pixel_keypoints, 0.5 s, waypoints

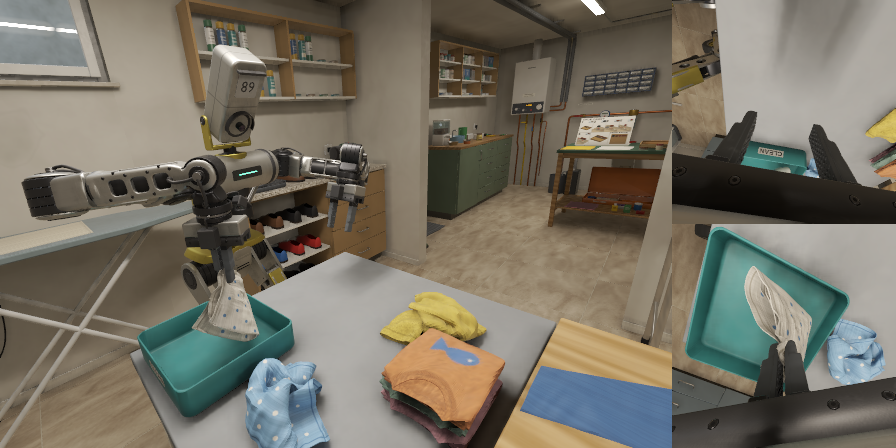R -221 105 625, 7 95 31, 99 -4 -10, 5. L 10 4 901, -17 98 7, 71 17 -68, 60. Base. Camera 460, -7 -95 -31

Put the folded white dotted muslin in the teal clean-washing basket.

R349569569359644564372642563 L510440500 B500500500
